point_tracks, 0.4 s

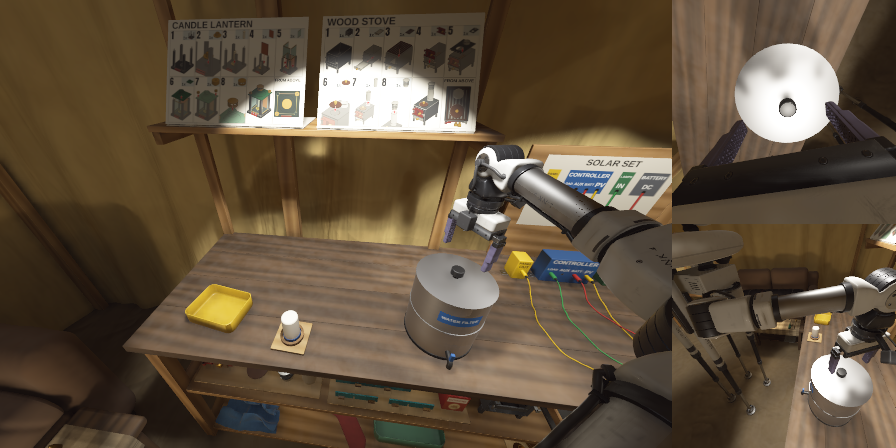R 322 67 593, -1 85 52, 36 49 -79, 110. Base. Camera 677, 0 -84 -54
0: (480.6, 207.3, 0.530)
1: (445.8, 236.1, 0.645)
2: (487.6, 266.8, 0.542)
base: (0.000, 0.000, 0.000)

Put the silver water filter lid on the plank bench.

0: (472.7, 226.4, 0.549)
1: (446.2, 256.0, 0.646)
2: (471.3, 276.7, 0.580)
